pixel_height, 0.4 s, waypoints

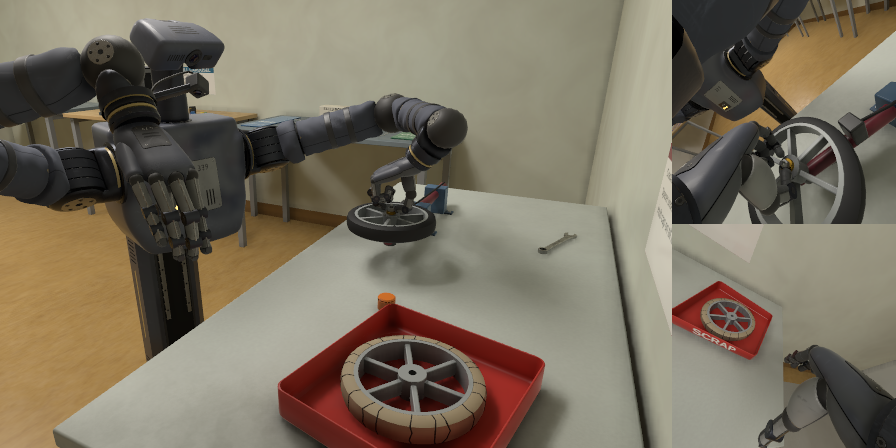R -196 212 547, 0 100 0, 66 0 -75, 96, tips 15 -12 123, 21 106 124, 4 106 125, -13 107 122, -28 104 102. L 114 322 946, -5 100 2, 86 5 -51, 9, tips 17 -30 106, 18 -63 108, 7 -44 68, -10 -42 59, -21 -40 54. Base. Camera 434, 0 35 94, 100 0 0

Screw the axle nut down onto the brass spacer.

R178231222t500500500i500500500r500500500l500500500 L389212112500494500501t500500500i500500500m500500504r500502505l501501502 B500500500
